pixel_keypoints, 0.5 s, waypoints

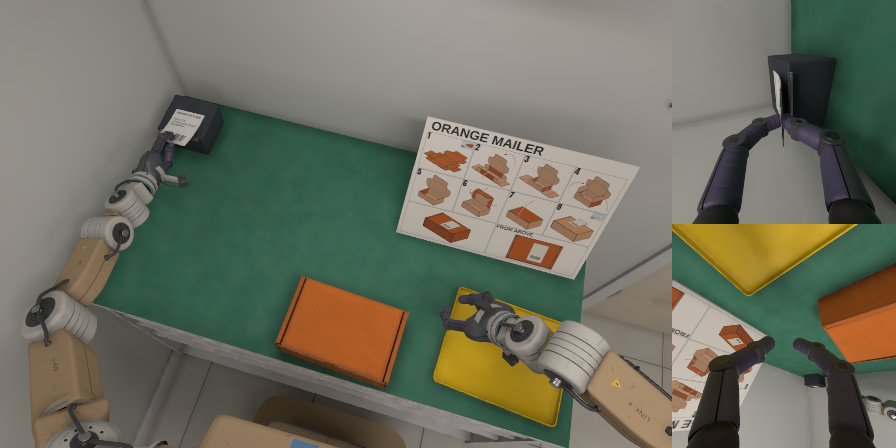R 236 160 972, -27 -9 96, -85 50 -19, 21, tips 0 -19 146, 0 18 147. L -393 -197 1184, 16 -70 69, -10 69 72, 0, tips 0 3 144, 0 -7 145. Base. Camera 1896, 0 -41 -91

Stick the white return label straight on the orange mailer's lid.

R653644501629610502609628501t500500500i500500500 L328434442352392449352381449t500473481i500541469
